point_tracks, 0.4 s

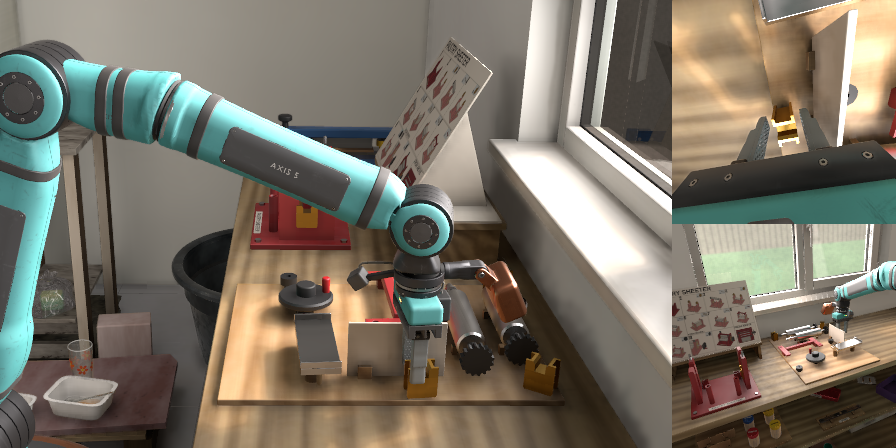R 112 204 1235, -2 94 35, -13 -35 93, 43. Base. Camera 1459, 2 -94 -35
0: (417.0, 289.1, 1.193)
1: (417.2, 375.9, 1.206)
2: (407.8, 353.8, 1.265)
base: (0.000, 0.000, 0.000)

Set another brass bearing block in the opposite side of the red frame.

0: (417.2, 289.0, 1.192)
1: (413.9, 368.1, 1.225)
2: (410.9, 361.0, 1.244)
